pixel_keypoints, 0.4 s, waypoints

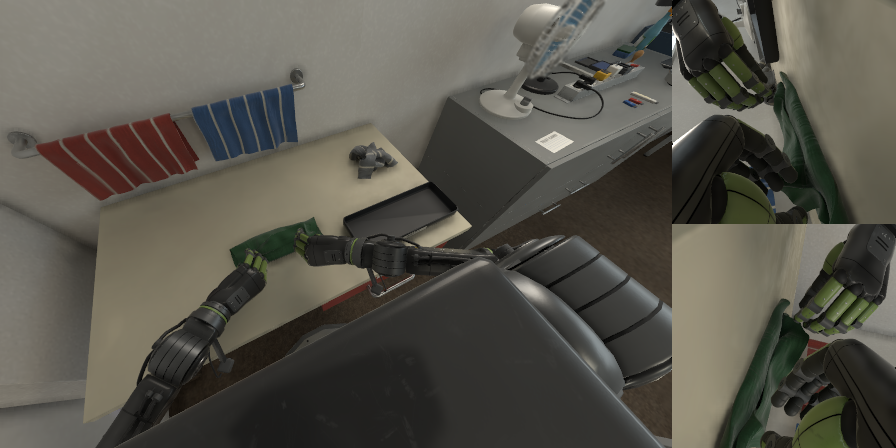R -66 42 589, -43 -37 82, -89 33 -32, 21, tips 15 29 125, 21 64 125, 4 65 125, -13 65 122, -27 67 110. L -217 103 550, -33 -42 84, -90 40 -16, 21, tips 15 -29 124, 21 -65 126, 4 -65 126, -12 -65 122, -28 -67 109. Base. Head -26 57. Camera 1348, 0 -54 -84

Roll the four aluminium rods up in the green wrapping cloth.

R499549430489524463475532462t500500499i500500500m500500500r500500500l500500500 L400616410397582447416567450t500500500i500500500m500500500r500500500l500500500 B500500500
